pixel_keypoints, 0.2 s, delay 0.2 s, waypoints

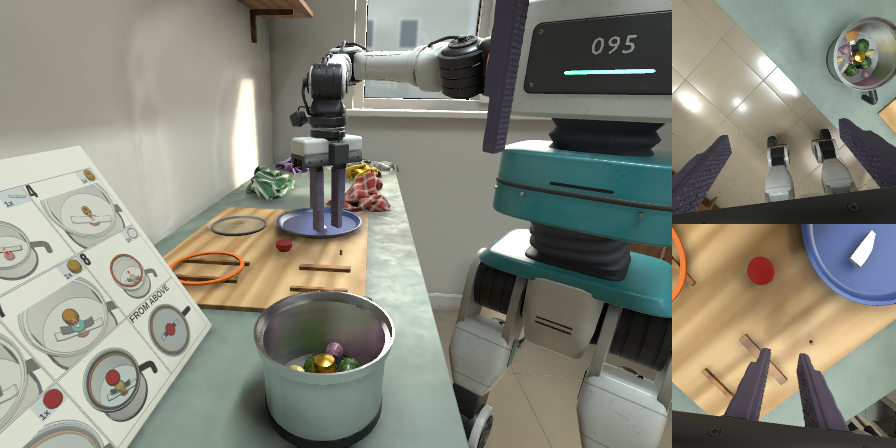R -17 -2 729, -1 94 33, 81 -19 56, 32. L 184 -55 262, -1 94 34, -75 -23 62, 128. Base. Camera 334, 1 -94 -33

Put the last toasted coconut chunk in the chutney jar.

R487404649476485653497481632 L809110499653369499885400498 B500500500
